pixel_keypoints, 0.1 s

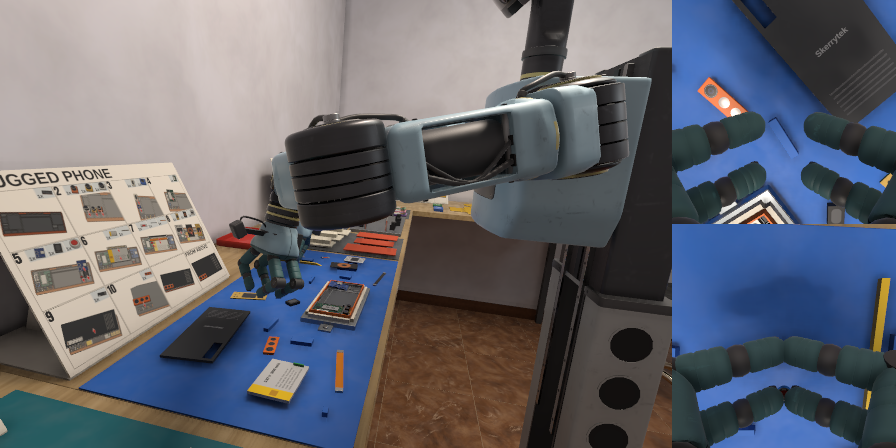R -119 95 952, -31 92 24, 18 -19 96, 0, tips 19 -6 108, 19 6 108, -19 8 109, -19 -8 109. L -128 129 641, -25 97 3, -66 -19 72, 20, tips 19 18 109, 19 -18 109, -19 -19 109, -19 19 109. Base. Camera 326, 6 -98 -21

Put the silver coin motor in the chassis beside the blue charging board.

R471486487455553488457550488t500502498i500496497m500493495r500507495 L443510500421605497431615503t500500500i500500500m500500500r500500500 B500500500
